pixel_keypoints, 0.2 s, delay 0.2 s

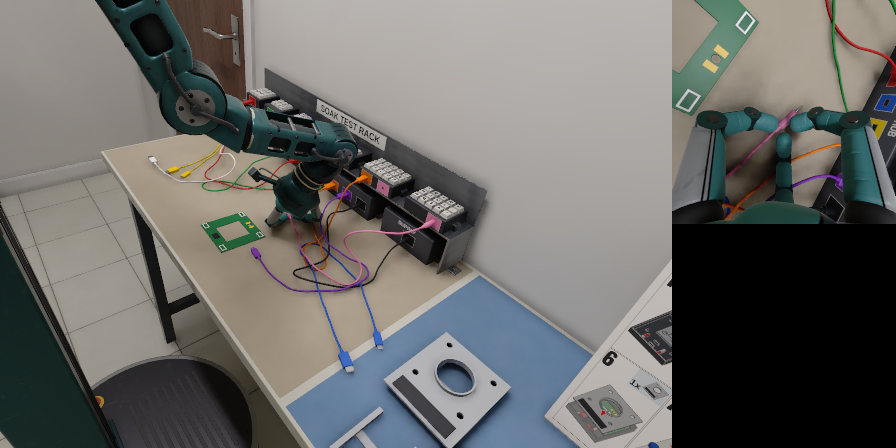R -107 -22 920, -25 35 90, 72 -56 42, 16, tips 0 -17 136, 14 8 136, -14 8 136. Base. Camera 554, 9 -79 -60

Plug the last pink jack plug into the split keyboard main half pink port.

R461453504447492505457482502t500502500i500500500m501500501 B500500500
